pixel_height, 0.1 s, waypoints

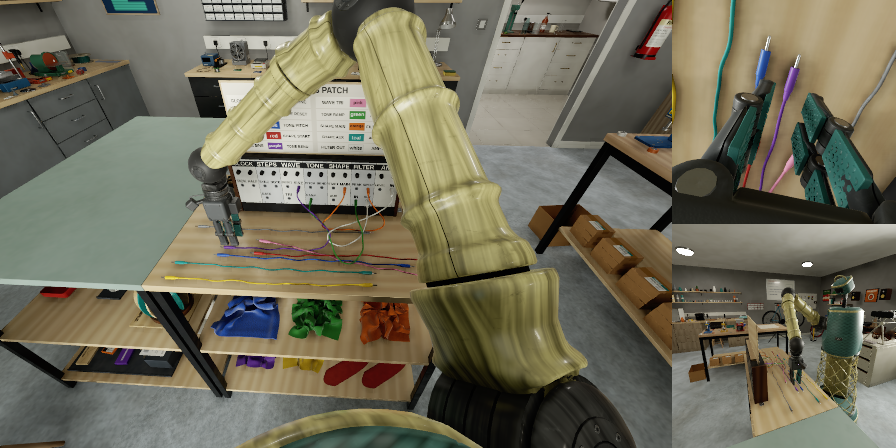R -308 564 610, 0 100 0, 7 0 100, 28. Base. Head -37 40. Camera 622, 0 65 76, 100 0 0

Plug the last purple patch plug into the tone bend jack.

R232235051501500500500 B500500500
